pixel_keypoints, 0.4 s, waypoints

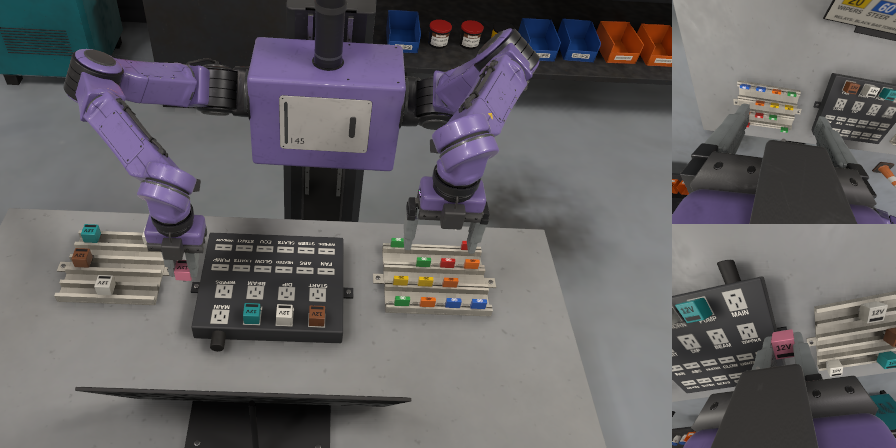R -281 80 1158, -5 66 75, -100 -5 -3, 28. L 171 28 1033, -5 67 74, -100 -5 -2, 94. Base. Camera 1030, 5 -67 -74

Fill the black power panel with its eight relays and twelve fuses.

R373547478386610478375609479 L616446500568521500636527500 B500500500
